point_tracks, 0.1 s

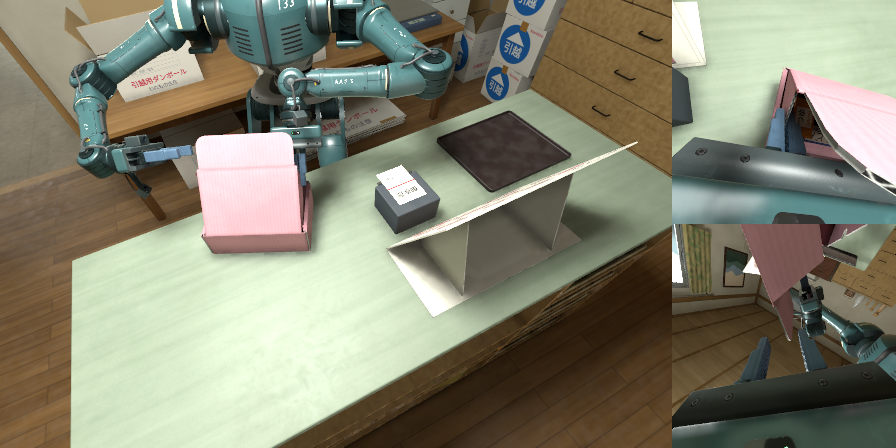R -338 -156 733, 98 -6 -18, 15 -34 93, 40. L -83 -101 785, 5 97 23, -100 5 2, 2. Base. Camera 695, -6 -60 -80
0: (131.2, 156.7, 0.755)
1: (171.4, 153.3, 0.706)
2: (187.1, 149.3, 0.761)
10: (295.5, 126.1, 0.758)
11: (294.7, 179.9, 0.786)
12: (304.1, 179.4, 0.785)
base: (0.000, 0.000, 0.000)

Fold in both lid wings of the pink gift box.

0: (129.8, 161.5, 0.738)
1: (173.9, 149.7, 0.698)
2: (187.4, 148.7, 0.755)
10: (295.8, 127.1, 0.758)
11: (295.6, 180.7, 0.787)
12: (304.4, 180.2, 0.787)
